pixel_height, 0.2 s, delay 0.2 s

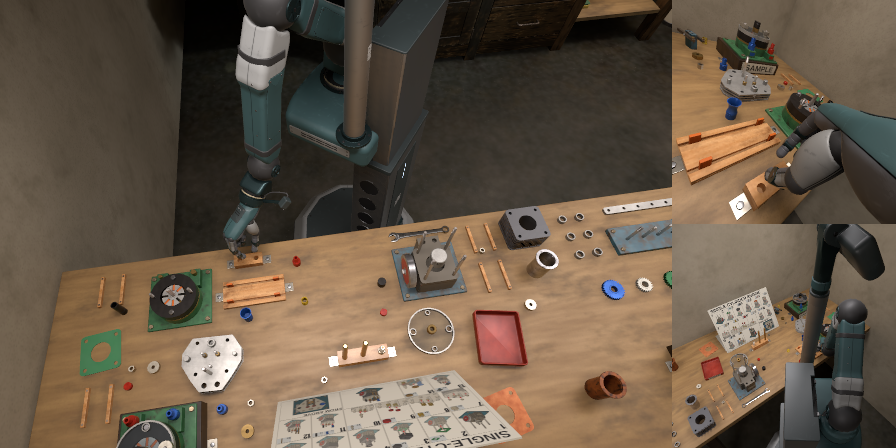R -234 942 452, 10 95 -28, -78 -10 -61, 8, tips 15 30 124, 15 63 125, 7 43 74. Base. Camera 1014, -1 87 49, 100 1 0

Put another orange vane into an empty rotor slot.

R247251072500500500499t500500500i500500500m500500499 B582507607
